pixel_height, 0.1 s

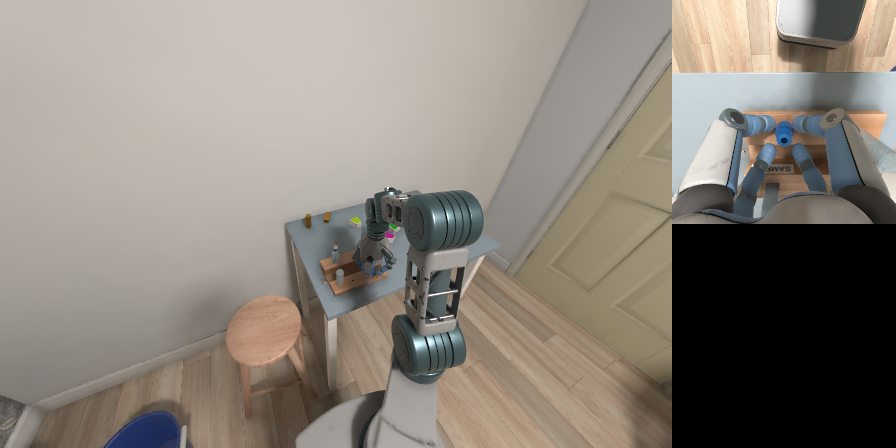R 127 623 550, 0 100 0, -93 0 36, 38, tips 0 -28 157, 28 0 157, 0 28 157, -29 0 157. Base. Camera 671, 0 60 80, 100 0 0

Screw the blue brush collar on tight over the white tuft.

R370268049500500500494t500505500i495500500m500495500r505500500
